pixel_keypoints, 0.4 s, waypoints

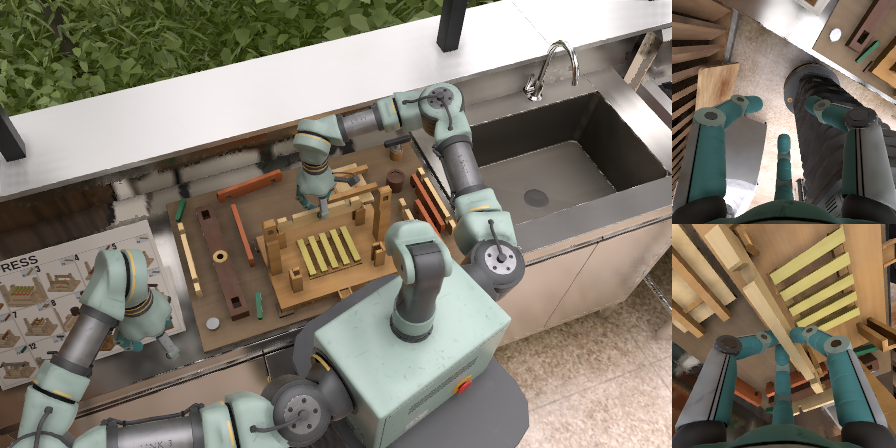R -45 -37 1507, 2 63 78, -62 61 -48, 11, tips 0 -14 145, 15 8 147, -10 3 144. L -329 213 1123, 0 57 82, 23 -80 56, 56, tips 0 35 147, 31 -18 147, -31 -18 147. Base. Camera 1352, 0 -57 -82

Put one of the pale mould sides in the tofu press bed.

R480443524484488520479495524t500502499i490494495m506502498 L305627500329646499315697501t500500500i500501500m500500500 B500500500
